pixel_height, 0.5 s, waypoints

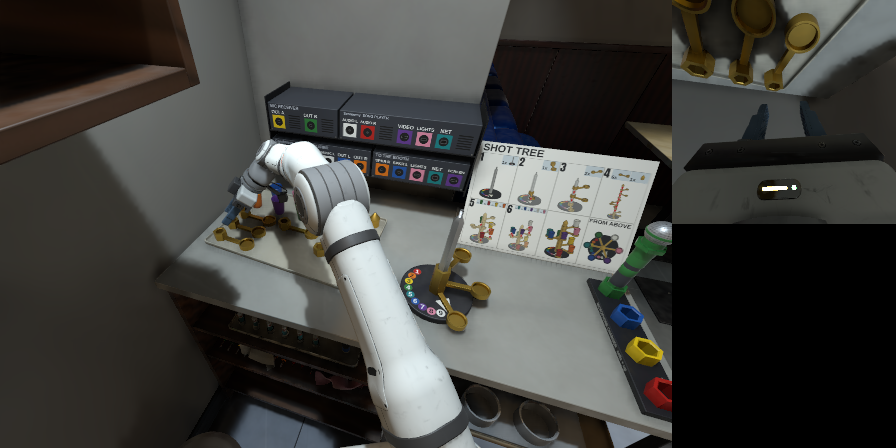R -304 521 677, -65 75 -9, 13 -1 -99, 44. Base. Head -6 39. Camera 621, 0 63 77, 100 0 0

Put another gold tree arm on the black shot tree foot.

R219223057500500504500 B500500500
